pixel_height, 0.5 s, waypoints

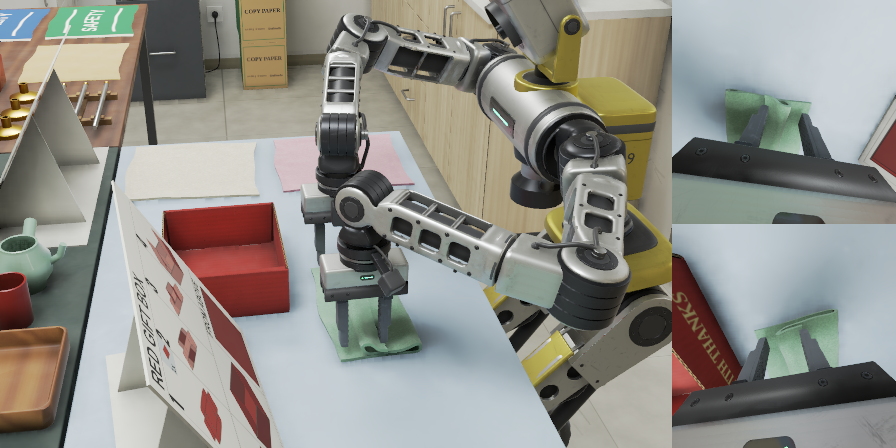R 0 707 1201, -1 100 1, 99 1 16, 44. L 34 709 992, 0 100 0, -99 0 -17, 44. Base. Camera 739, 0 48 88, 100 1 0

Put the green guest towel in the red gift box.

R337254034500500500533 L362332033500500500533 B500500500
